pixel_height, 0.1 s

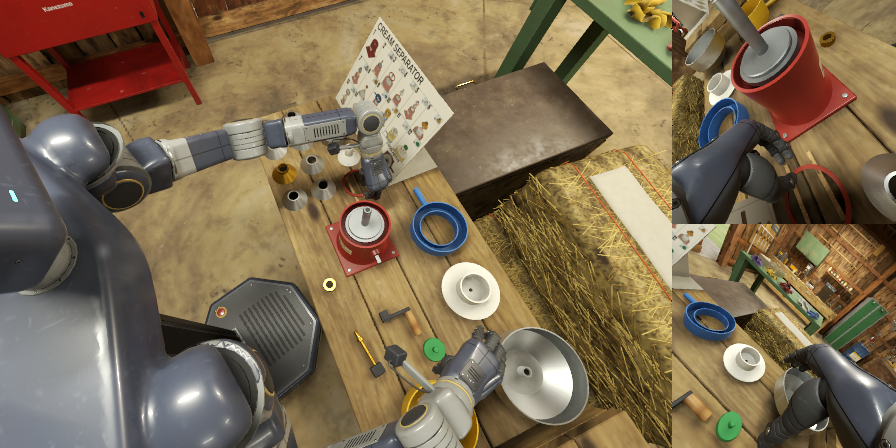R 238 648 7, 20 97 15, 77 -25 59, 96, tips 15 -12 123, 21 106 124, 4 106 125, -13 107 122, -28 104 102. L 84 803 467, -9 98 20, -40 -22 89, 18, tips 15 -31 124, 24 -63 125, 6 -63 125, -10 -40 66, -22 -39 60. Base. Camera 864, -1 92 40, 100 1 0

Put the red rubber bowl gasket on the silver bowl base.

R459350215 L365189041501504500501t500500500i500500500m500500500r500500500l500500500 B500500500
